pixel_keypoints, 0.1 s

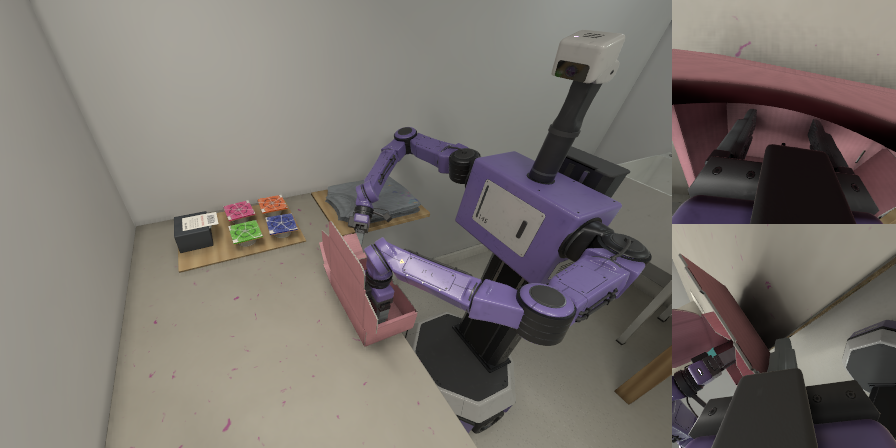R 71 93 1066, -20 97 -14, 14 17 98, 0. L 106 245 881, -3 79 61, -39 -57 72, 75. Base. Camera 1562, 3 -79 -61

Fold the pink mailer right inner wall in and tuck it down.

R514473470514524463514526464 L539588508527610511544651503 B500500500
